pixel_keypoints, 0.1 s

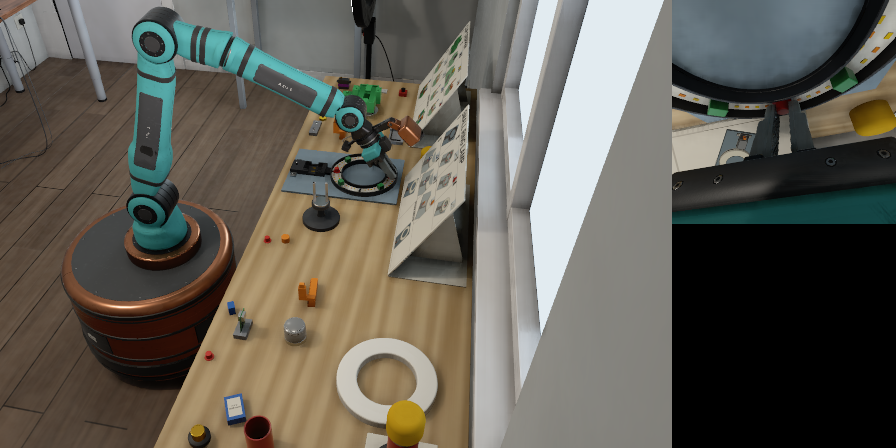R 166 -152 1701, 55 70 45, 19 -64 74, 13. Camera 1029, 0 -76 -65

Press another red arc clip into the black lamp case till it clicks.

R533375500554424503555419497
